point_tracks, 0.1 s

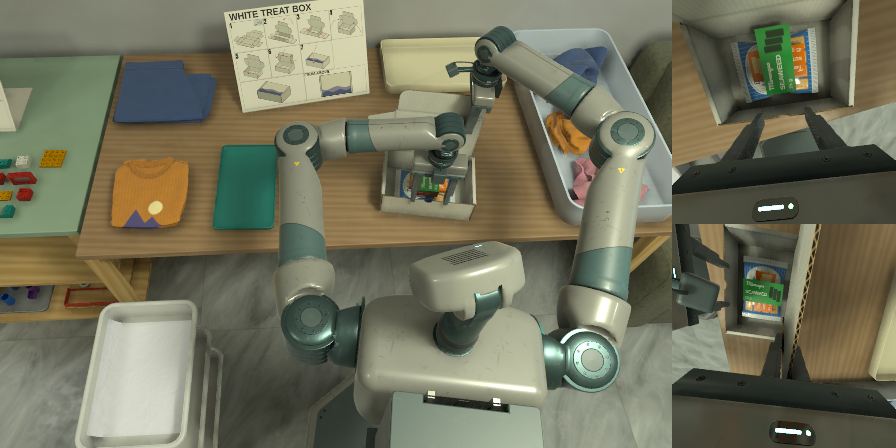R 349 -257 1365, -2 53 85, 12 -84 53, 9. L 250 -70 1379, -1 52 85, 99 11 -5, 76. Base. Camera 1981, 1 -53 -85
0: (478.7, 92.1, 1.263)
1: (467.3, 130.0, 1.357)
2: (467.1, 121.8, 1.373)
10: (436.6, 169.2, 1.277)
11: (446.6, 198.6, 1.377)
12: (410.7, 194.9, 1.382)
base: (0.000, 0.000, 0.000)

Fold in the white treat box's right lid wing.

0: (478.8, 91.9, 1.265)
1: (467.4, 129.8, 1.359)
2: (467.3, 121.6, 1.374)
10: (435.8, 171.7, 1.286)
11: (445.7, 201.0, 1.385)
12: (410.1, 197.2, 1.390)
